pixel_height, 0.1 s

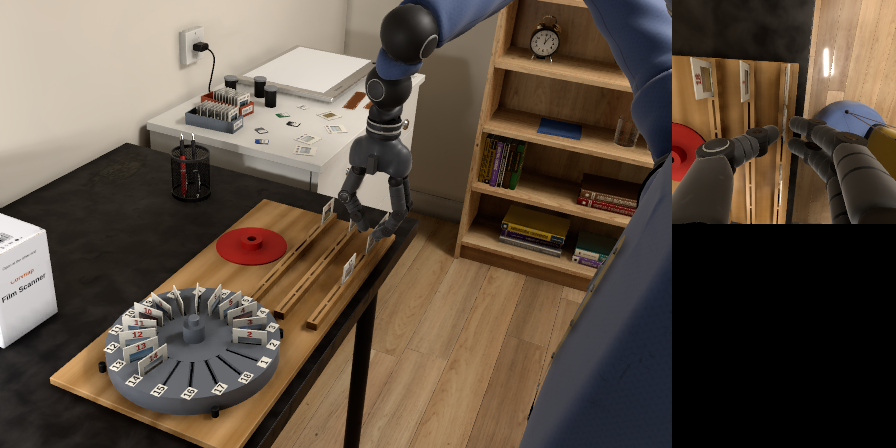R 111 621 1094, 0 100 0, 92 0 -40, 11, tips 0 -18 176, 15 16 178, -15 16 178. Camera 700, 3 50 87, 100 -7 0

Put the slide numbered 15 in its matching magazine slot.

R372228070500500500501t500500500i500500500m500500500
